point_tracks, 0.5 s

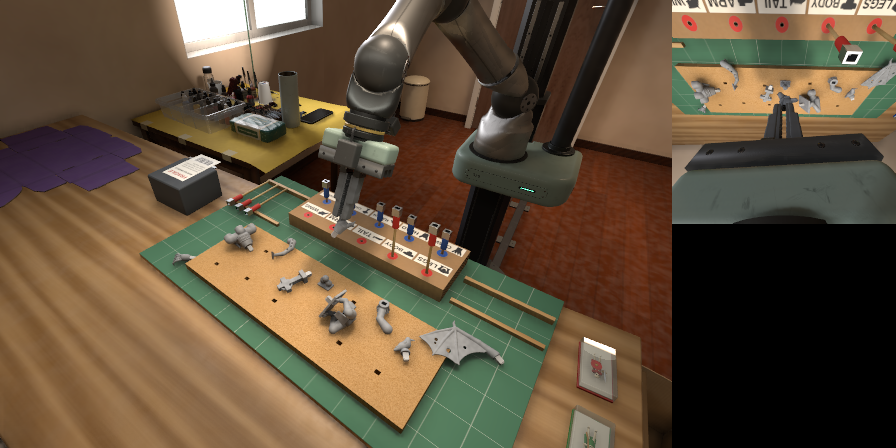R 11 -22 575, -24 91 34, 84 37 -40, 5. Base. Camera 491, 0 -79 -61
0: (361.2, 136.4, 0.534)
1: (335.5, 206.7, 0.580)
2: (348.6, 212.2, 0.570)
base: (0.000, 0.000, 0.000)

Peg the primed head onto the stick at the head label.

0: (380.9, 113.1, 0.549)
1: (371.2, 184.7, 0.607)
2: (383.1, 188.3, 0.590)
